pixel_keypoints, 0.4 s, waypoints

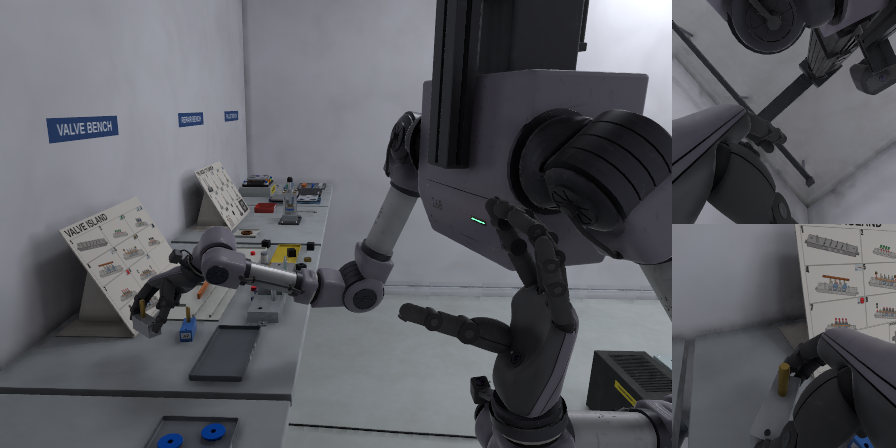R -403 207 1020, -35 92 -18, -76 -16 63, 64, tips 16 8 124, 24 87 125, 5 87 125, -12 43 56, -28 40 50. L 104 35 410, -78 -60 -19, -63 76 15, 96, tips 15 12 123, 26 -105 124, 5 -106 125, -16 -106 122, -40 -102 103. Base. Camera 545, 1 -97 -24

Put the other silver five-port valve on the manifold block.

R330555507325640511299631485t501527496i499486500m500487498r500500500l500500500 L714673500575631500664482500t500500500i500500500m500500500 B500500500
